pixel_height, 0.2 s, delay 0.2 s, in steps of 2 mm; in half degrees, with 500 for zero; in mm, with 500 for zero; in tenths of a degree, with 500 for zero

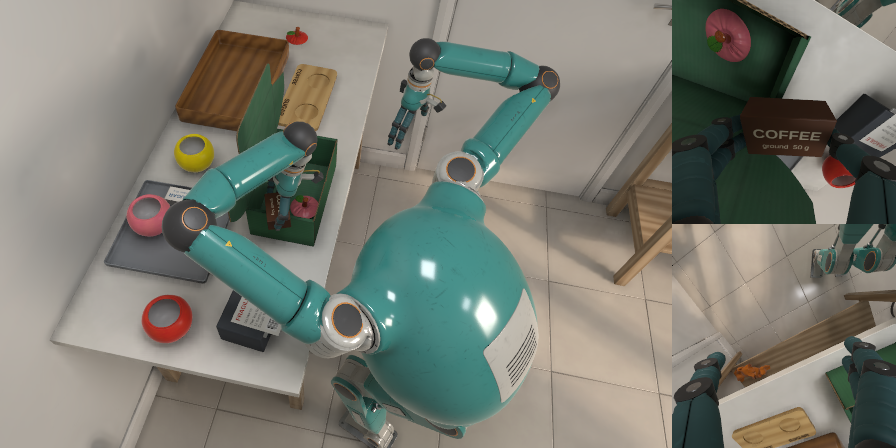R 231 1011 1015, 0 100 1, -61 0 -79, 126, tips 0 -75 146, 12 74 147, -12 74 147. L -110 1022 746, -26 97 -4, 15 0 -99, 80, tips 0 51 146, 12 -45 147, -12 -45 147. Base. Camera 1968, 3 82 57, 100 -3 0

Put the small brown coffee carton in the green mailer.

R409125478500500500500 L272177472501534504485t500491500i500507500m500508500 B500500500
